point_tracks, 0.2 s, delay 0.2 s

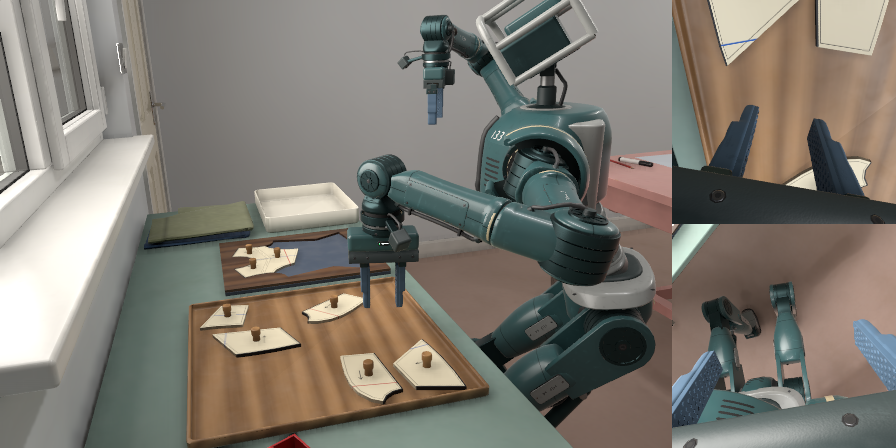R 250 -271 1454, 5 95 31, 29 -31 91, 110. L 78 124 960, 3 95 31, -100 3 0, 42. Base. Camera 495, -5 -95 -31
0: (435.0, 65.8, 1.417)
1: (431.1, 118.9, 1.395)
2: (437.9, 111.8, 1.513)
10: (381.4, 229.4, 0.923)
11: (363.1, 298.4, 0.960)
12: (400.6, 297.2, 0.960)
base: (0.000, 0.000, 0.000)

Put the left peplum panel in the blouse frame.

0: (435.0, 65.9, 1.417)
1: (431.1, 119.0, 1.395)
2: (437.9, 111.8, 1.513)
10: (417.7, 249.4, 0.844)
11: (397.5, 320.5, 0.891)
12: (437.8, 325.7, 0.871)
